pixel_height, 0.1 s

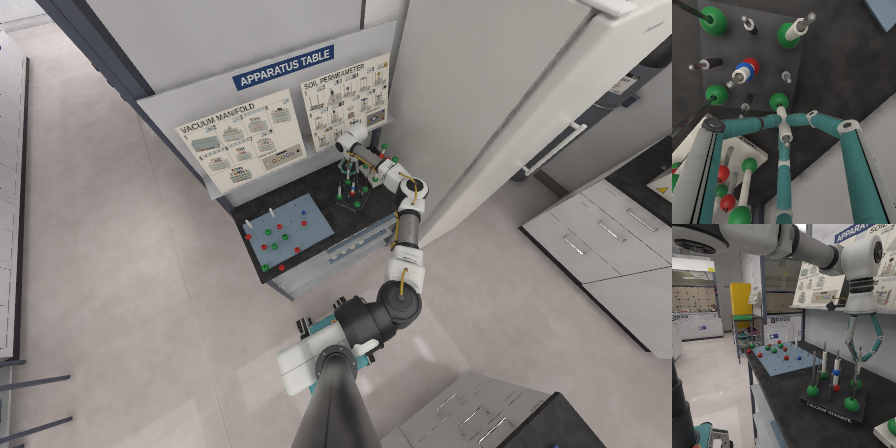R 65 977 789, -7 99 10, -66 -12 74, 8, tips 0 -10 199, 8 5 199, -11 7 199. Base. Camera 1110, 0 90 44, 100 0 0

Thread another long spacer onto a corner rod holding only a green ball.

R347174110500500500492t500507498i487497495m513491494 B500500500
